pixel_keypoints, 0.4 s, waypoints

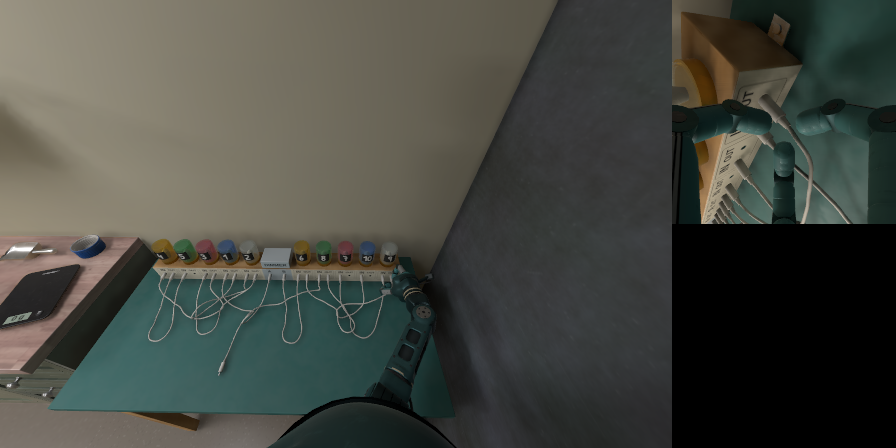R 215 223 872, -16 12 98, -13 98 -14, 23, tips 0 -20 137, 17 10 136, -17 10 136. Base. Head 17 43. Camera 801, 0 -73 -68

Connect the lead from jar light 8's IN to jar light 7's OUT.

R571597449556582456555596457t500501500i500500500m499500500 B500500500 E499500
